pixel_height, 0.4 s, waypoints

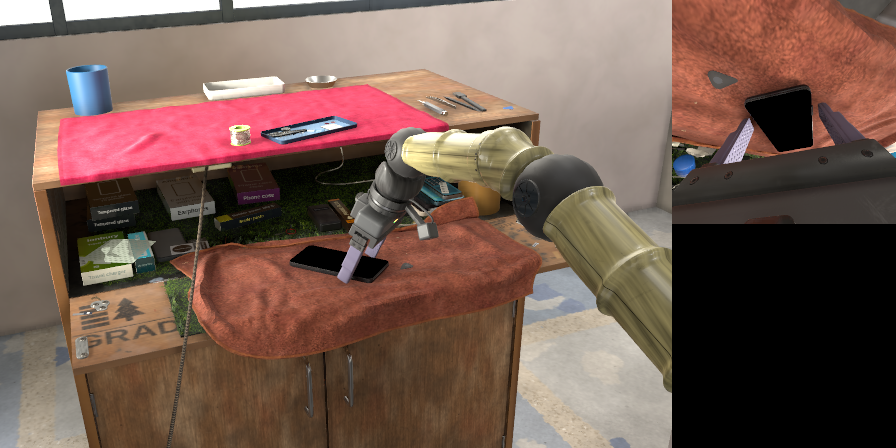R 23 536 1061, -36 91 19, -47 0 -88, 91. Camera 555, -1 40 92, 100 3 0

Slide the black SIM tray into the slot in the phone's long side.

R361251041501500500507
